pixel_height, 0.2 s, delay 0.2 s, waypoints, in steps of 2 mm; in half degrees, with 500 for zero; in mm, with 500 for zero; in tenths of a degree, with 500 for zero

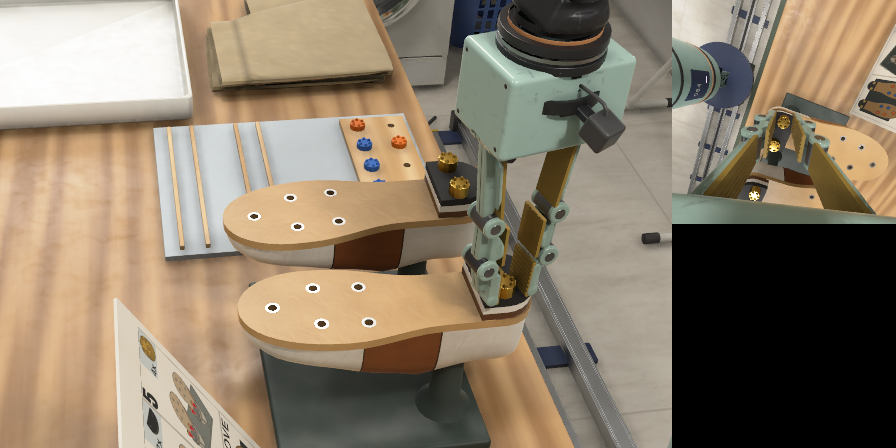R 193 662 779, 0 100 0, -92 0 -40, 29. Base. Camera 1737, 3 62 79, 100 -5 0

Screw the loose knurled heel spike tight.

R506270538500474500500 B500501500
